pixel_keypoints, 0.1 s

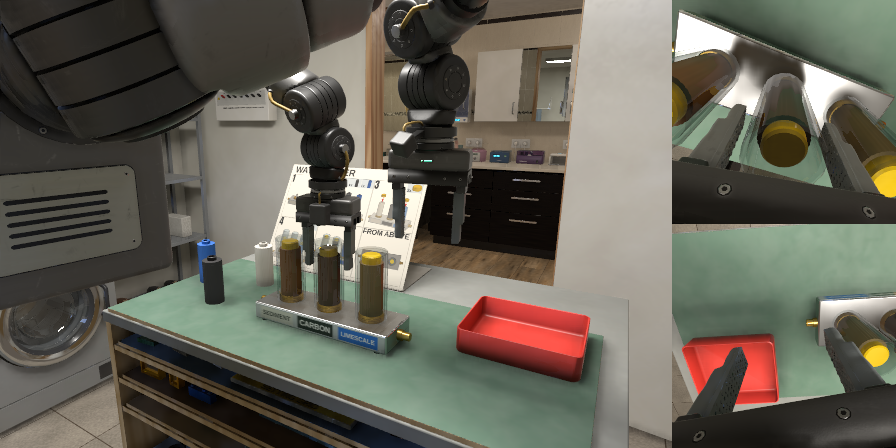R 134 11 665, 1 97 24, -92 -9 37, 72. L -13 68 843, 1 97 23, 91 9 -40, 68. Base. Camera 402, -1 -97 -23

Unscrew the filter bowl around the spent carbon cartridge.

R593387500 L491458500507562480479545519 B500500500
